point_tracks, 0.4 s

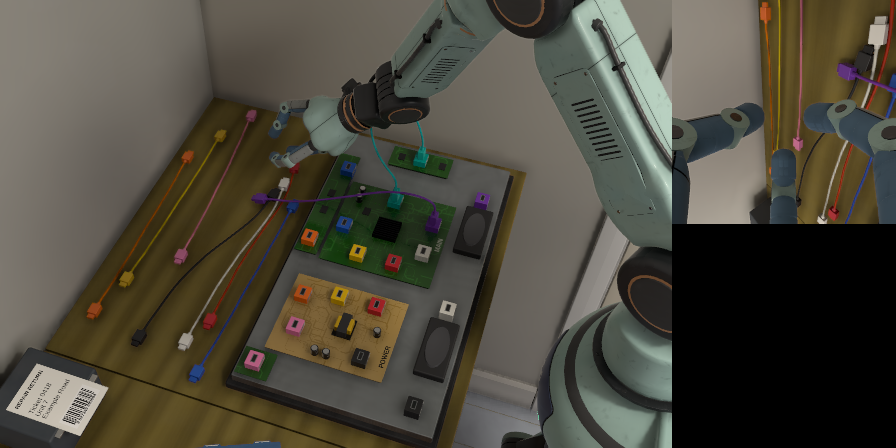R -87 -126 1333, -72 25 65, 38 92 8, 31, tips 0 -24 147, 20 12 146, -20 11 146. Base. Camera 1907, 0 -65 -76
0: (335.1, 121.0, 1.255)
1: (275.5, 130.6, 1.331)
2: (287.7, 159.7, 1.335)
3: (0.000, -0.024, 0.147)
4: (0.020, 0.012, 0.146)
5: (-0.020, 0.011, 0.146)
base: (0.000, 0.000, 0.000)

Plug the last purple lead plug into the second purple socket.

0: (317.5, 153.1, 1.320)
1: (261.3, 168.1, 1.393)
2: (282.2, 188.5, 1.411)
3: (0.000, -0.023, 0.147)
4: (0.021, 0.012, 0.146)
